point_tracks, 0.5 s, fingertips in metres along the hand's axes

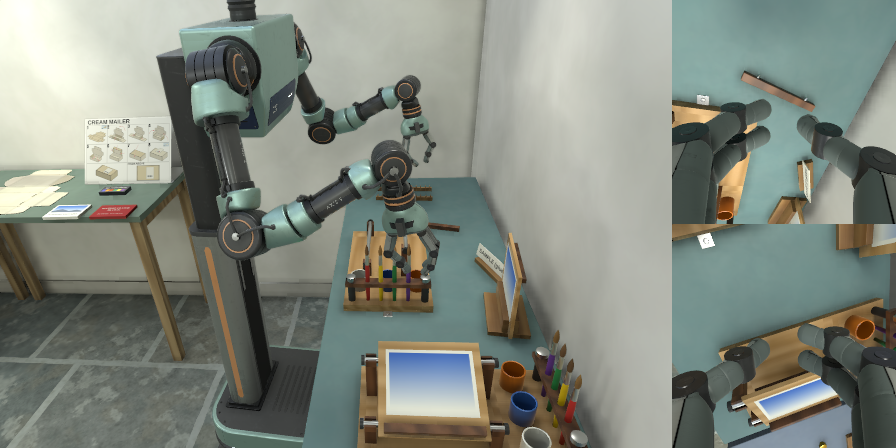R 165 87 928, 27 85 45, 92 -10 -38, 21, tips 0 -20 145, 12 19 146, -12 19 146. L 278 -212 1480, 24 89 40, 97 -25 -2, 20, tips 0 19 145, 12 -18 147, -12 -18 146. Base. Camera 767, -6 -88 -48
0: (402.7, 215.3, 0.874)
1: (404.9, 265.8, 0.935)
2: (424.6, 264.6, 0.920)
3 thumb: (0.000, -0.020, 0.145)
4 index: (0.012, 0.019, 0.146)
5 middle: (-0.012, 0.019, 0.146)
10: (413.1, 123.3, 1.433)
11: (425.2, 157.2, 1.480)
12: (413.4, 160.3, 1.481)
13 thumb: (0.000, 0.019, 0.145)
14 index: (0.012, -0.018, 0.147)
15 middle: (-0.012, -0.018, 0.146)
base: (0.000, 0.000, 0.000)

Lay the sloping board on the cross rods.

0: (400.1, 213.9, 0.875)
1: (402.5, 264.5, 0.936)
2: (422.5, 263.1, 0.920)
10: (411.6, 122.8, 1.433)
11: (423.7, 156.6, 1.481)
12: (412.1, 159.7, 1.482)
13 thumb: (0.000, 0.018, 0.145)
15 middle: (-0.012, -0.019, 0.146)
base: (0.047, 0.008, 0.073)
